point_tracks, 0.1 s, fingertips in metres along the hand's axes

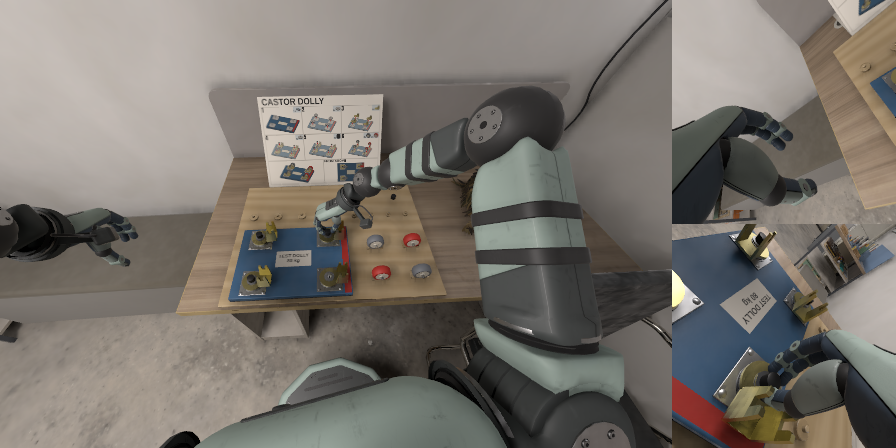R -23 17 657, 0 61 79, -100 -3 2, 13, tips 12 27 105, 21 53 106, 4 51 105, -9 36 47. L -375 42 400, 0 61 79, 39 73 -56, 45, tips 12 -10 105, 19 -68 105, 5 -68 106, -8 -34 55. Base. Camera 593, 0 -61 -79
0: (326.0, 200.7, 0.562)
1: (332.8, 229.1, 0.656)
2: (321.6, 228.8, 0.657)
3 thumb: (0.012, 0.027, 0.105)
4 index: (0.021, 0.053, 0.106)
5 middle: (0.004, 0.051, 0.105)
6 ring: (-0.009, 0.036, 0.047)
10: (59.2, 199.9, 0.305)
11: (122.2, 261.5, 0.381)
12: (127.2, 232.9, 0.418)
13 thumb: (0.012, -0.010, 0.105)
14 index: (0.019, -0.068, 0.105)
15 middle: (0.005, -0.068, 0.106)
16 ring: (-0.008, -0.034, 0.055)
base: (0.000, 0.000, 0.000)

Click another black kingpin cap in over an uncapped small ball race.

0: (326.0, 198.9, 0.556)
1: (333.5, 227.8, 0.651)
2: (321.0, 227.5, 0.652)
3 thumb: (0.012, 0.024, 0.105)
4 index: (0.021, 0.056, 0.105)
5 middle: (0.004, 0.054, 0.105)
10: (59.3, 199.9, 0.305)
11: (122.3, 261.5, 0.381)
12: (127.3, 232.8, 0.418)
13 thumb: (0.012, -0.010, 0.104)
14 index: (0.020, -0.068, 0.105)
